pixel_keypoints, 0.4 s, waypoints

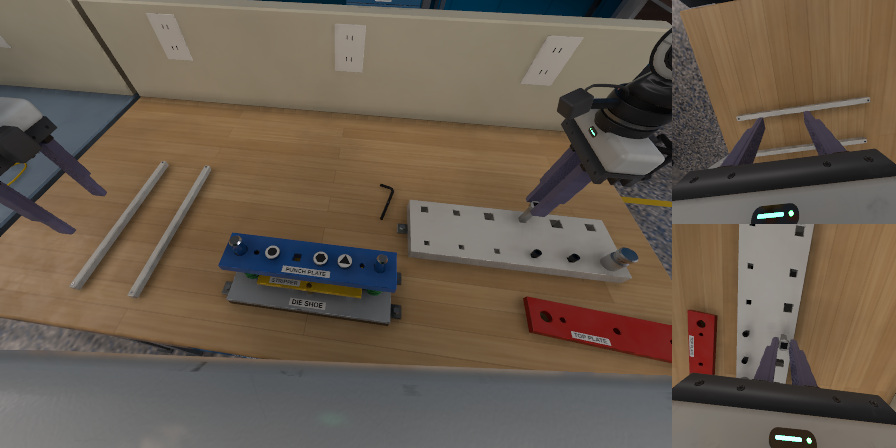R 372 -38 473, 0 56 83, 14 -82 55, 21. L -449 -29 453, 0 56 83, 14 -82 55, 73. Camera 448, 0 -56 -83

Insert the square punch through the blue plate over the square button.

R772352379711452417707438395
